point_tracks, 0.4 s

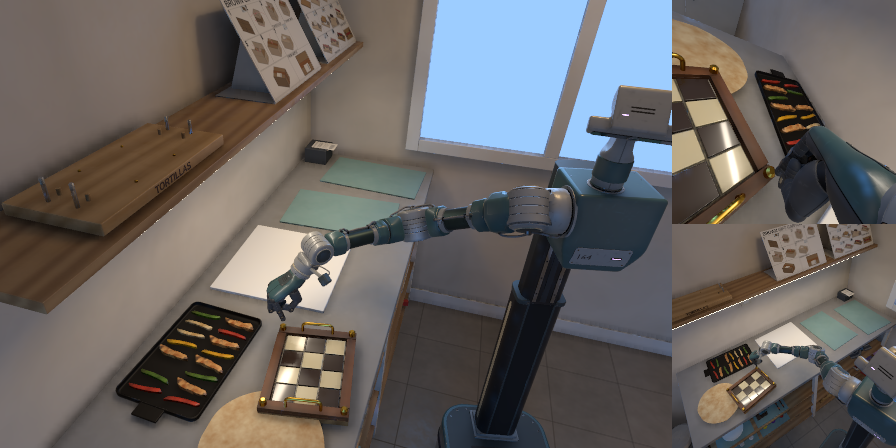R -146 257 1327, -3 85 53, -92 18 -36, 0, tips 21 44 80, 18 48 125, 6 44 74, -10 40 66, -23 39 60. Base. Camera 1009, 3 -84 -53
0: (281.3, 281.6, 1.263)
1: (285.8, 314.6, 1.330)
2: (278.9, 316.4, 1.323)
3: (0.021, 0.044, 0.080)
4: (0.018, 0.048, 0.125)
5: (0.006, 0.044, 0.074)
6: (-0.010, 0.040, 0.066)
7: (-0.023, 0.039, 0.060)
base: (0.000, 0.000, 0.000)

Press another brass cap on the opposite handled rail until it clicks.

0: (281.0, 283.4, 1.262)
1: (285.5, 316.3, 1.329)
2: (278.6, 318.2, 1.322)
5: (0.006, 0.044, 0.075)
base: (0.000, 0.000, 0.001)
